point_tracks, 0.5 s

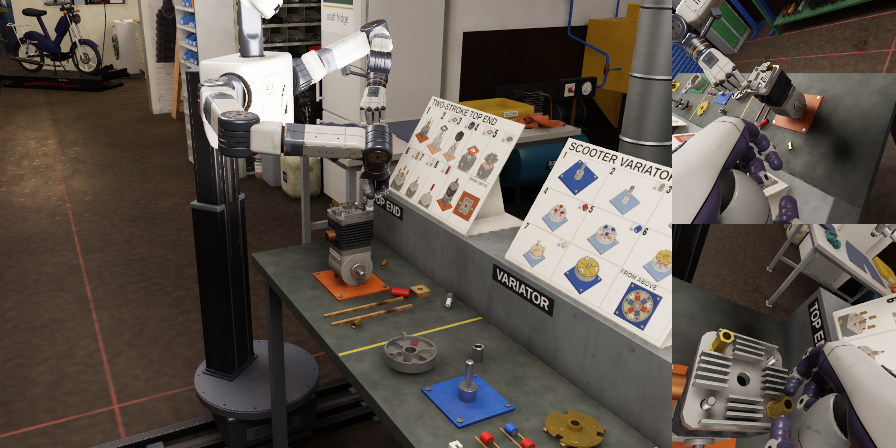R 82 -38 1668, 2 93 37, -2 -37 93, 11, tips 17 28 107, 18 66 108, 7 43 74, -10 40 66, -22 39 59. L 97 -279 1989, 1 93 37, 23 -36 90, 15, tips 17 -26 106, 17 -68 107, 7 -43 74, -10 -40 66, -22 -40 59. Base. Camera 787, -1 -93 -36
0: (367.2, 162.6, 1.624)
1: (367.6, 210.1, 1.653)
2: (366.8, 205.9, 1.682)
3: (0.017, 0.028, 0.107)
4: (0.018, 0.066, 0.108)
5: (0.007, 0.043, 0.074)
6: (-0.010, 0.040, 0.066)
7: (-0.022, 0.039, 0.059)
10: (367.1, 91.9, 1.945)
11: (367.8, 130.1, 2.005)
12: (365.7, 132.8, 1.974)
13: (0.017, -0.026, 0.106)
14: (0.017, -0.068, 0.107)
15: (0.007, -0.043, 0.074)
16: (-0.010, -0.040, 0.066)
17: (-0.022, -0.040, 0.059)
base: (0.000, 0.000, 0.000)

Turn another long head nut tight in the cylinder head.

0: (367.3, 162.1, 1.626)
1: (371.1, 208.0, 1.665)
2: (362.9, 206.8, 1.674)
3: (0.017, 0.033, 0.106)
4: (0.018, 0.058, 0.108)
7: (-0.021, 0.039, 0.059)
10: (367.2, 91.8, 1.946)
11: (367.8, 130.0, 2.006)
12: (365.7, 132.7, 1.974)
15: (0.006, -0.043, 0.074)
17: (-0.021, -0.040, 0.059)
